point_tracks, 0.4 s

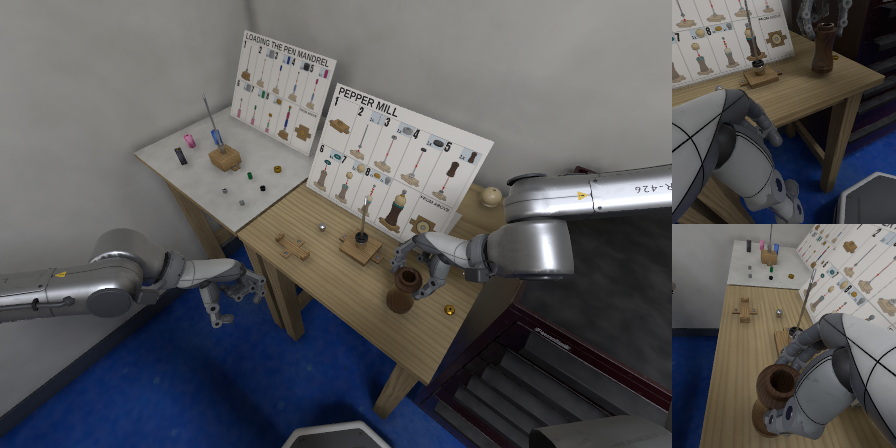R 141 109 584, -37 72 59, -40 -70 59, 46, tips 13 18 134, 26 81 135, 7 80 135, -11 45 62. L -180 173 590, 32 84 44, -74 51 -43, 27, tips 15 -21 122, 17 -81 123, 7 -47 80, -11 -43 71. Base. Camera 624, 0 -65 -76
0: (442.5, 236.3, 0.513)
1: (416.4, 292.7, 0.564)
2: (398.0, 265.5, 0.603)
3: (0.013, 0.018, 0.134)
4: (0.026, 0.081, 0.135)
5: (0.007, 0.080, 0.135)
6: (-0.011, 0.045, 0.062)
10: (213.6, 262.7, 0.538)
11: (233.4, 317.8, 0.580)
12: (254.2, 302.6, 0.601)
13: (0.015, -0.021, 0.122)
14: (0.017, -0.081, 0.123)
15: (0.007, -0.047, 0.080)
16: (-0.011, -0.043, 0.071)
base: (0.000, 0.000, 0.000)

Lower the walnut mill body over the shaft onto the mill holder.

0: (441.8, 191.6, 0.478)
1: (411.7, 252.9, 0.533)
2: (396.7, 232.5, 0.564)
3: (0.013, 0.033, 0.132)
4: (0.025, 0.073, 0.134)
5: (0.007, 0.073, 0.133)
6: (-0.011, 0.047, 0.060)
10: (213.4, 262.8, 0.538)
11: (233.1, 318.0, 0.580)
12: (254.1, 302.7, 0.600)
13: (0.015, -0.020, 0.122)
14: (0.016, -0.082, 0.123)
